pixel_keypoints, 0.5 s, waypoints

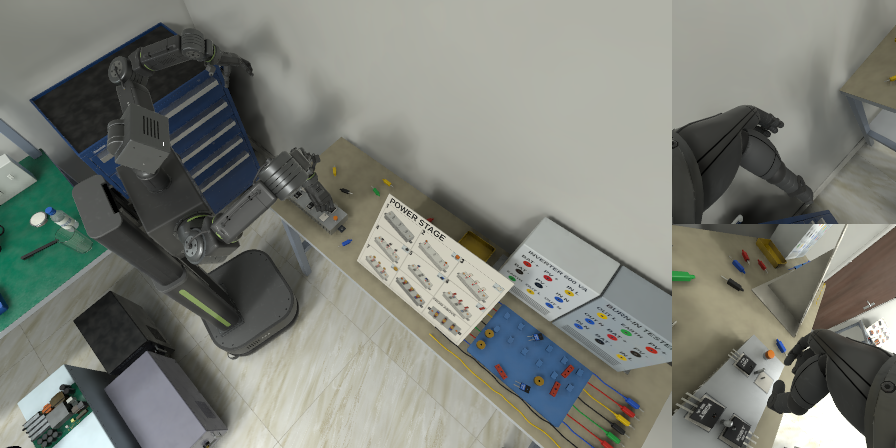R -45 -61 1301, -2 52 85, 74 59 -34, 14, tips 14 21 90, 14 58 92, 5 37 62, -9 34 55, -18 33 49. L -347 -519 1323, 6 47 88, -82 52 -22, 81, tips 13 10 103, 18 -89 104, 3 -90 105, -11 -90 102, -24 -88 86. Base. Camera 1211, -7 -47 -88

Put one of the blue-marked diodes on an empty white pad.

R469458487466483489475494486t501500500i500500500m500500500r500499500l501500501 L392238499390292500415274499 B500500500
